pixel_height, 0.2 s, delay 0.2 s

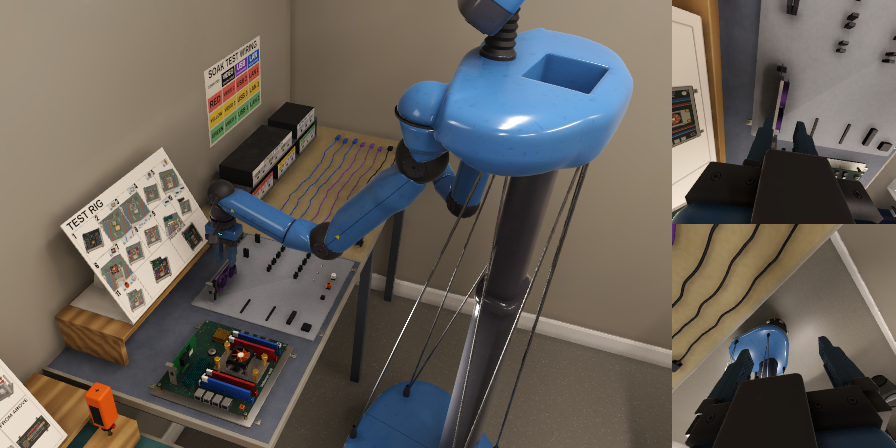R 324 1083 1772, 0 100 0, 77 0 64, 94. L -264 1067 1312, 0 100 0, 94 0 -33, 30. Base. Camera 1178, 3 58 82, 100 -5 0

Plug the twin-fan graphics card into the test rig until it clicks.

R410187095 L231249105501500500500 B500500500
